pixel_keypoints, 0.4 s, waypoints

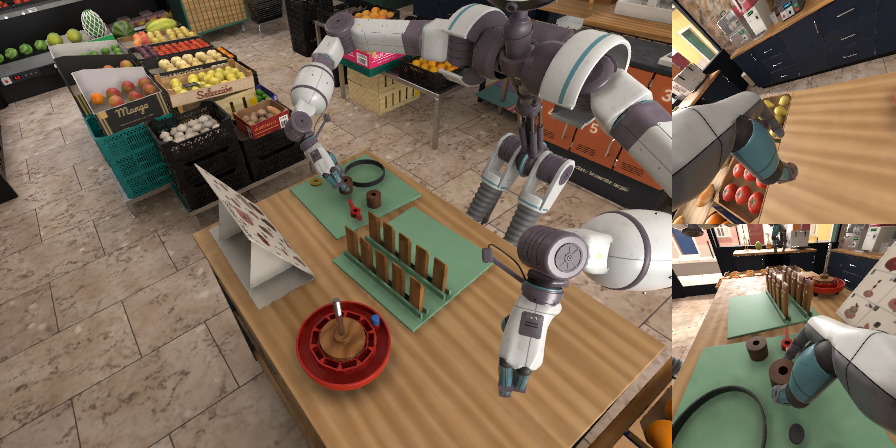R 30 -147 1437, 61 55 57, 8 68 -73, 28, tips 21 23 153, 22 88 154, 9 54 85. L 325 280 771, 10 73 68, 37 -66 65, 35, tips 22 -20 153, 22 -96 155, 9 -55 92. Base. Camera 1806, -10 -72 -68

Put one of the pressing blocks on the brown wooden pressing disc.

R480386422504420419503429426t501514498i502486497m500500494 L682667499670697502667740497t500500500i500501500m500499498 B500500500
